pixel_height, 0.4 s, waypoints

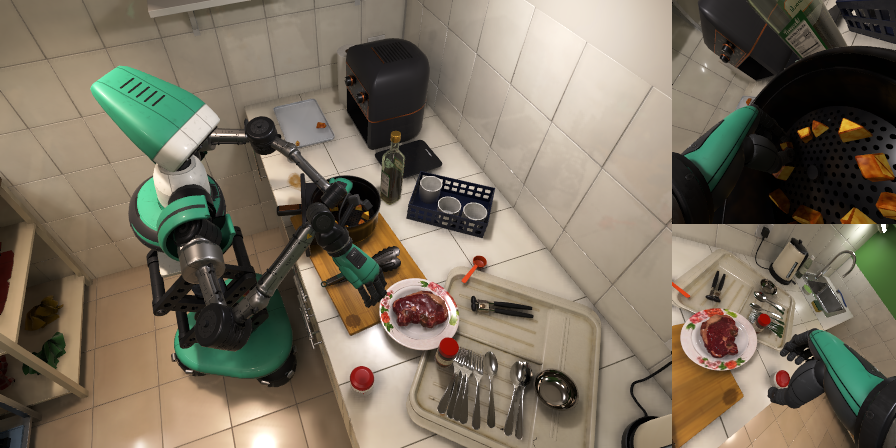R 36 860 514, -1 100 0, 81 0 -58, 54, tips 15 12 124, 21 81 126, 4 81 126, -12 82 122, -27 84 109. L -16 1068 974, -12 97 21, -30 17 -94, 2, tips 16 -36 124, 16 -61 126, 7 -44 66, -10 -42 59, -22 -41 54. Base. Camera 1123, -3 77 63, 100 4 0

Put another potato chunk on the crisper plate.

R363285263t500500500i500500500r500500500l500500500 L342200056500500500502t500501500i500499500m500500499r500500500l500500500 B500500500
